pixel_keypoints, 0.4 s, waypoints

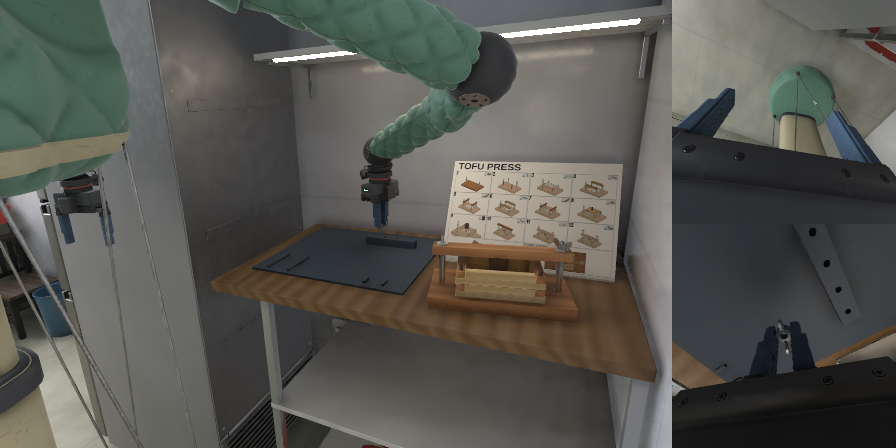R 132 -5 1250, 6 95 30, 76 -23 61, 16. L -604 38 1042, 5 96 28, 96 3 -27, 110. Base. Camera 1265, -5 -96 -28

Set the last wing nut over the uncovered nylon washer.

R574429374570498380576496374 L243450500 B500500500
